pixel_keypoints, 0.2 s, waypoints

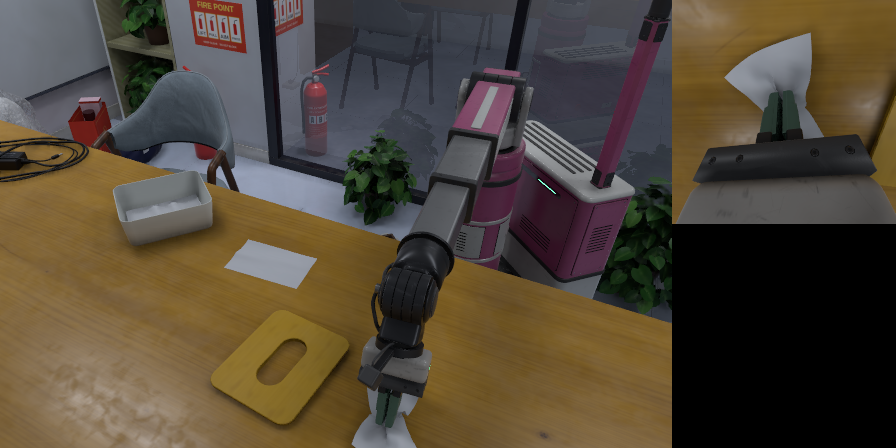R 76 282 791, -15 97 17, -95 -19 26, 3. Camera 1491, 0 -81 -59

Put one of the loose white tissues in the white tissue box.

R564643477556762477544758476
